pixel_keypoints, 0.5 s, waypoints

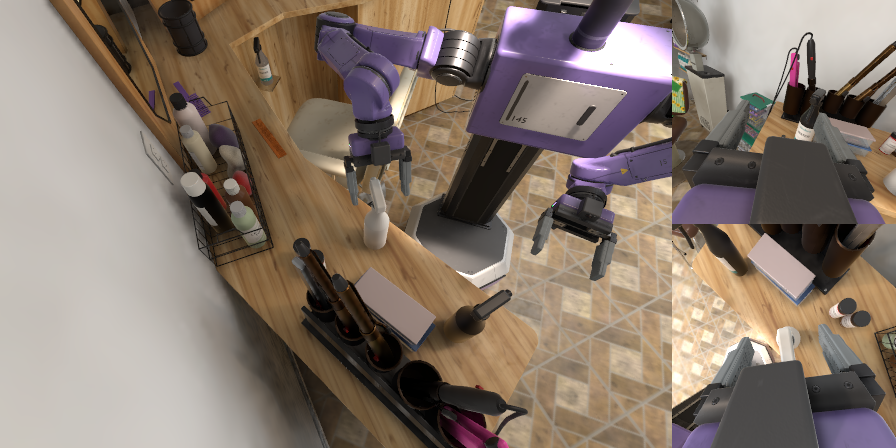R 88 -63 689, 14 83 53, -98 18 -3, 94. L 423 65 627, -50 78 -38, -87 -42 27, 94. Camera 812, -5 -46 -89

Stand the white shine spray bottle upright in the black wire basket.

R538373521569450519515464520 L743477500696530501764573499
